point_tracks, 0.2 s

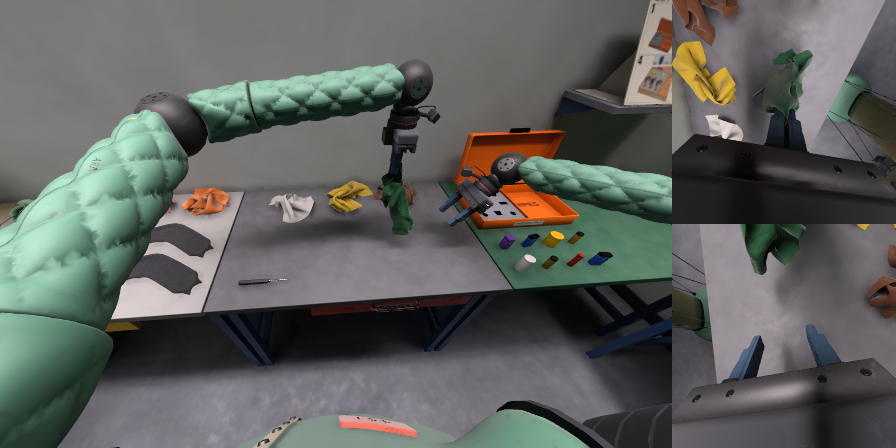R 375 -29 750, -57 62 54, -8 -70 71, 60. L 164 -157 634, 0 72 70, 9 70 -71, 3. Base. Head -5 44. Camera 1441, 0 -71 -70
0: (479.9, 189.1, 0.685)
1: (452.4, 222.6, 0.722)
2: (442.0, 206.6, 0.778)
10: (401.9, 124.3, 0.550)
11: (394.1, 169.8, 0.626)
12: (391.9, 165.6, 0.642)
base: (0.000, 0.000, 0.000)
head: (-0.088, 0.767)

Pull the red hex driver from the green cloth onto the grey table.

10: (401.8, 124.2, 0.550)
11: (394.1, 169.7, 0.626)
12: (392.0, 165.6, 0.642)
